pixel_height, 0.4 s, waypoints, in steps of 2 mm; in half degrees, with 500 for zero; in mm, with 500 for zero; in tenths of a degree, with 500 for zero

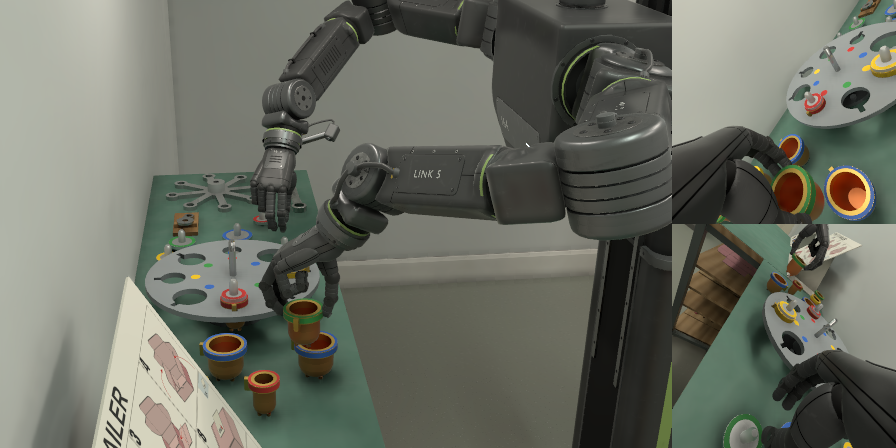R -86 573 1352, 0 100 -1, -22 -1 -98, 24, tips 12 21 104, 20 58 105, 5 57 105, -9 34 55, -18 33 50. L -36 521 964, 2 100 -1, 97 -2 -26, 43, tips 13 -12 104, 20 -67 105, 5 -68 105, -8 -34 48, -18 -35 43. Base. Camera 1419, 0 39 92, 100 -1 0

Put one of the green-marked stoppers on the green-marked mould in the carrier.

R283222419501499500501t500500500i500500500m500500500r500500500l500500500 L289278450500433502485t501484497i499508499m500509498r500499499l500501501 B500500500
